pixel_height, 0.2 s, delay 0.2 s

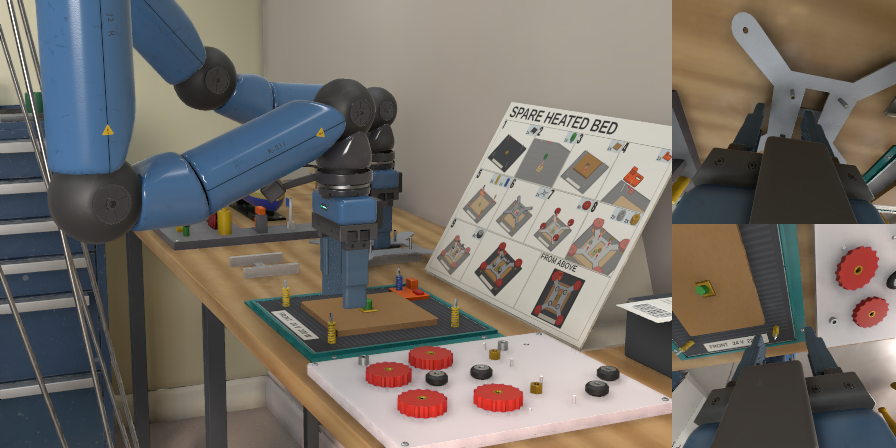R 9 339 1225, 0 100 0, 38 0 -93, 57. L 66 387 1749, 0 100 1, 37 1 -93, 54. Base. Camera 405, 0 20 98, 100 0 0

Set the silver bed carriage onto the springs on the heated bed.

R400301067500500500506 L374237015500500500455 B500500500
